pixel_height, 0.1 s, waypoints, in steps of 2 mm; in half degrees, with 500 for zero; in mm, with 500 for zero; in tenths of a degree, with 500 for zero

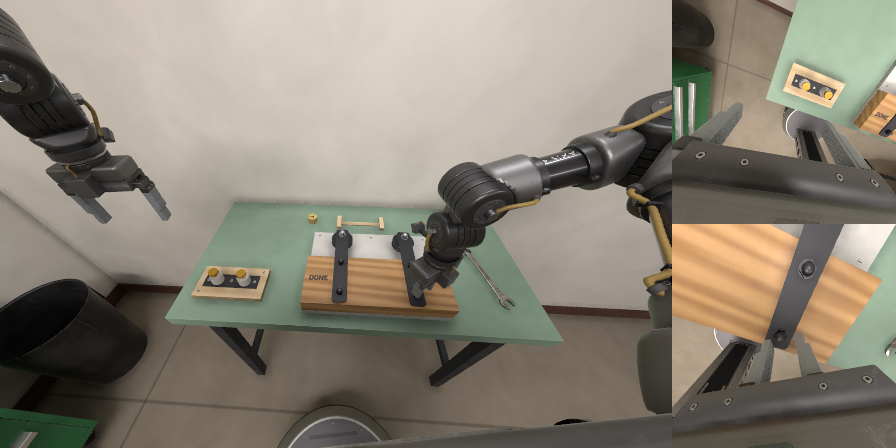R 214 499 283, 0 100 0, 86 0 51, 31. L -416 309 342, 0 100 0, 100 0 7, 110. Base. Camera 1454, 0 70 71, 100 0 0

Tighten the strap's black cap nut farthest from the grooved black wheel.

R456276480500515500500 L133214572 B500500500
